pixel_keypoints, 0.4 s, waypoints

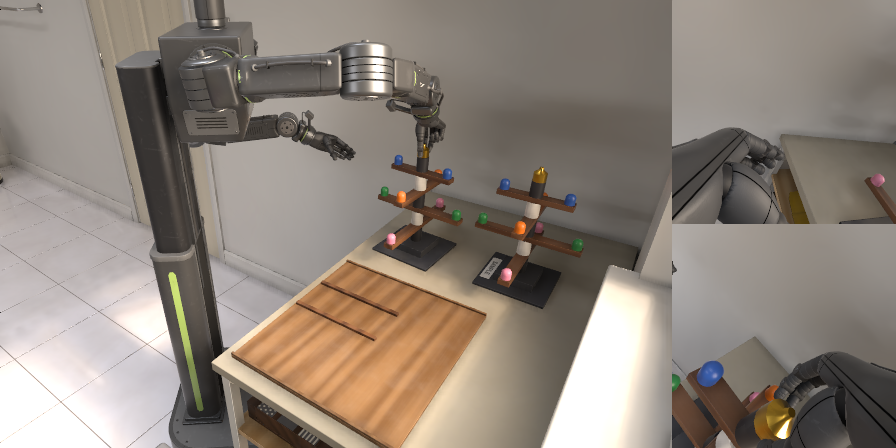R 232 -194 1244, 0 88 47, 47 -41 78, 35, tips 13 16 105, 20 63 105, 5 63 105, -9 34 54, -18 33 47. L 25 -219 1500, 65 72 -25, -59 26 -77, 81, tips 13 10 103, 18 -89 104, 3 -90 105, -11 -90 102, -24 -88 86. Base. Camera 742, -1 -87 -49

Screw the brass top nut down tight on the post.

R590321499593395497580384504t500500500i500499500m500500500r500500500l500500501 L483359500497400500515393500 B500500500
